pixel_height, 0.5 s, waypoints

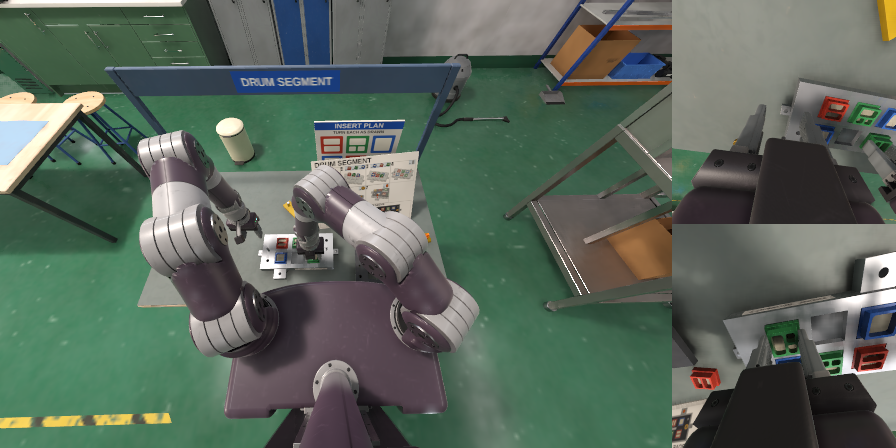R -89 833 318, 0 100 0, -100 0 -2, 40. L -324 780 386, 0 100 0, 100 0 2, 50. Base. Camera 887, 0 88 48, 100 0 0

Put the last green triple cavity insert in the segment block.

R312255046500500500490 B500500500
